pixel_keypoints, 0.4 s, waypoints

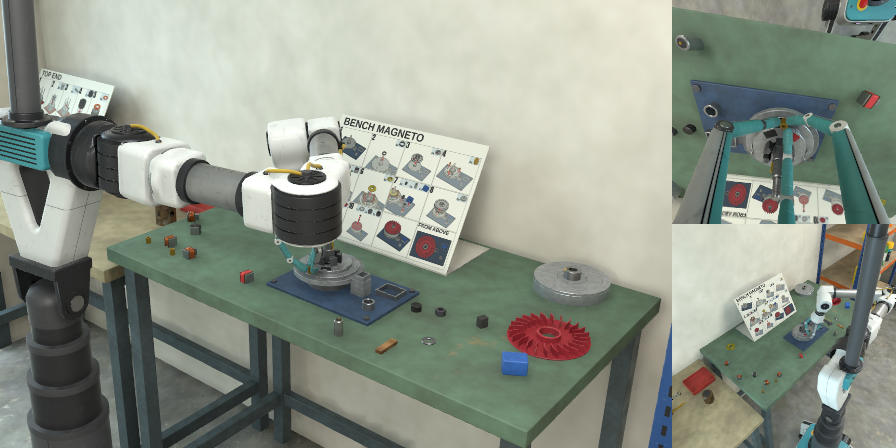R -53 87 1693, 13 84 53, -48 -41 77, 11, tips 0 -12 199, 11 4 199, -5 10 199. Base. Camera 791, 1 -92 -38

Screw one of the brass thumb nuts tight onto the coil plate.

R465488500479566499468556501t500498500i502502500m494499500 B500500500
